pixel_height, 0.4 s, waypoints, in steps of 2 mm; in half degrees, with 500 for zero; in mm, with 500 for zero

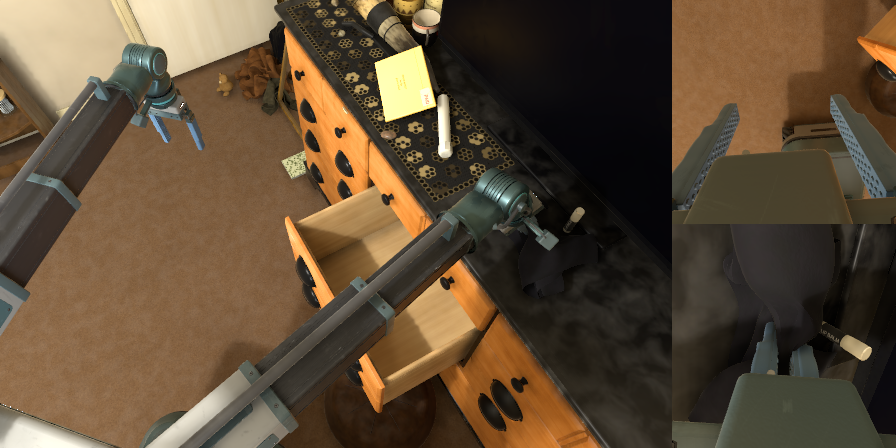R 333 852 492, 47 85 24, 75 -53 40, 8. L -414 887 775, 0 100 0, 95 0 -30, 80. Camera 1755, -5 86 51, 100 5 0

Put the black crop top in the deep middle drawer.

R505197495527500449497 L183140434500500500500
